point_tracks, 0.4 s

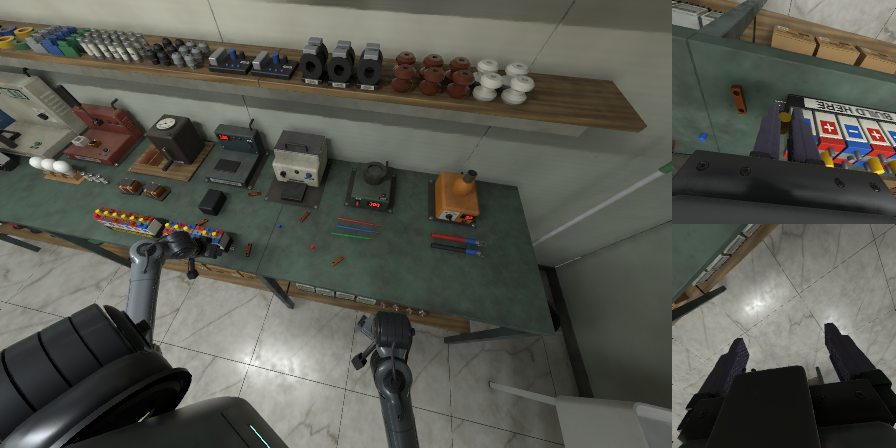R 116 328 650, 0 51 86, 80 52 -31, 94. L -468 111 878, 1 22 97, -98 -17 5, 15. Base. Camera 1794, 0 -51 -86
0: (382.6, 332.4, 0.547)
1: (358.8, 323.0, 0.668)
2: (392.2, 349.6, 0.633)
10: (197.1, 247.6, 0.761)
11: (211.5, 250.4, 0.879)
12: (220.0, 252.0, 0.878)
base: (0.000, 0.000, 0.000)

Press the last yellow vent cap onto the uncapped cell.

0: (382.5, 332.4, 0.547)
1: (358.7, 323.0, 0.668)
2: (392.1, 349.6, 0.633)
10: (182.9, 244.5, 0.731)
11: (203.0, 239.7, 0.851)
12: (207.0, 243.2, 0.851)
